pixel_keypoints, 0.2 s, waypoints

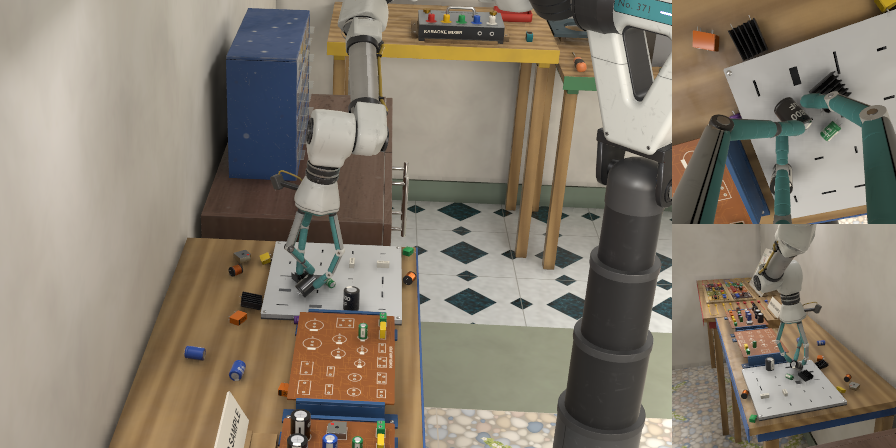R -61 97 1979, -17 88 43, 76 -16 63, 37, tips 0 19 187, 25 13 202, -25 12 202. Base. Camera 1033, 2 -89 -45

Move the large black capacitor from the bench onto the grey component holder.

R477489499455577501477570498t500499500i500500500m499501500 B500500500
